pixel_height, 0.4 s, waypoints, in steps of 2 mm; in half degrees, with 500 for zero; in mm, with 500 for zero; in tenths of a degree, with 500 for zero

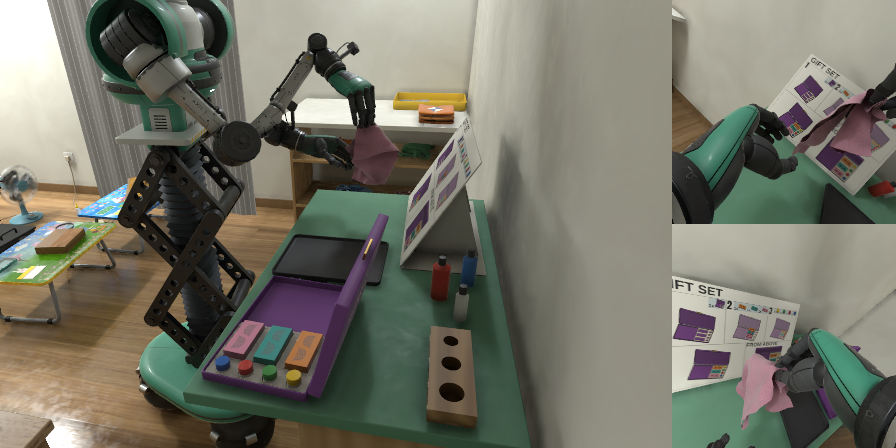R 76 273 1131, 26 96 -5, 61 -20 -77, 0, tips 13 40 124, 20 52 126, 3 51 126, -13 47 122, -28 49 110. L 16 404 1205, 57 41 -71, -78 1 -62, 36, tips 15 -22 125, 21 -72 126, 4 -73 125, -12 -72 121, -27 -75 109. Base. Camera 1358, -1 45 90, 100 2 0

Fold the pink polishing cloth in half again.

R367120543500499500501t503518493i500488495m502493496r500501500l500500500 L352173464500500500501t500500500i500499500m500500500r500500500l500499500 B500500500
